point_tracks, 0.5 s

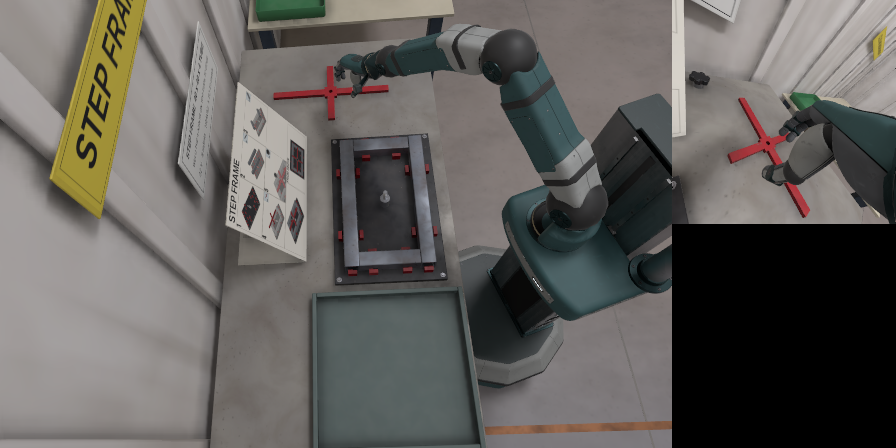R 33 -408 1348, -13 37 92, -56 -79 24, 53, tips 15 13 124, 21 81 125, 4 81 125. Base. Camera 2040, -7 -42 -90
0: (353.0, 55.3, 1.237)
1: (353.2, 93.2, 1.339)
2: (339.1, 75.4, 1.356)
3: (0.015, 0.013, 0.124)
4: (0.021, 0.081, 0.125)
5: (0.004, 0.081, 0.125)
base: (0.000, 0.000, 0.000)

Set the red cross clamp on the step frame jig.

0: (329.2, 43.0, 1.263)
1: (342.5, 76.0, 1.368)
2: (323.9, 63.9, 1.386)
5: (0.004, 0.080, 0.125)
